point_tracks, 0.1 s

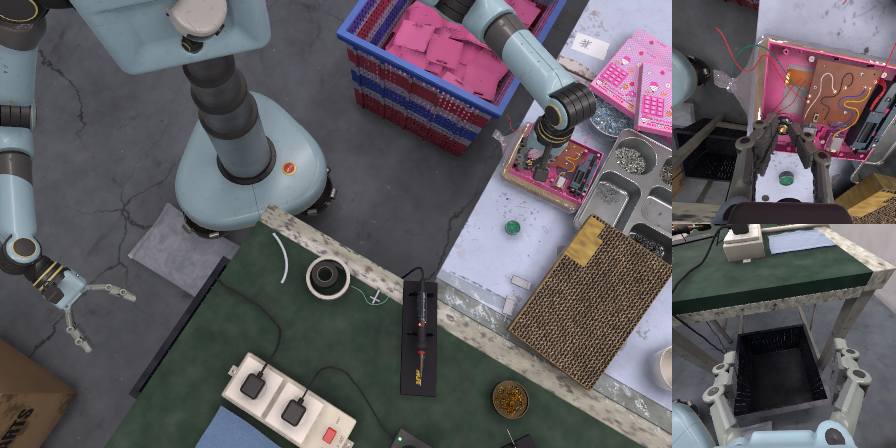R -467 211 1106, 69 66 31, -63 75 -20, 104. L 424 -135 1146, 5 31 95, 93 33 -16, 17. Camera 1848, -1 -30 -95
0: (64.9, 287.8, 1.070)
1: (133.8, 300.1, 1.119)
2: (91.9, 346.6, 1.094)
10: (547.9, 135.2, 1.032)
11: (537.7, 163.8, 1.143)
12: (521.1, 158.5, 1.149)

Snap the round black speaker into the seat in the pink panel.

0: (65.1, 287.8, 1.069)
1: (134.1, 300.2, 1.119)
2: (92.1, 346.7, 1.094)
10: (547.4, 135.6, 1.035)
11: (536.9, 163.9, 1.146)
12: (520.4, 158.6, 1.151)
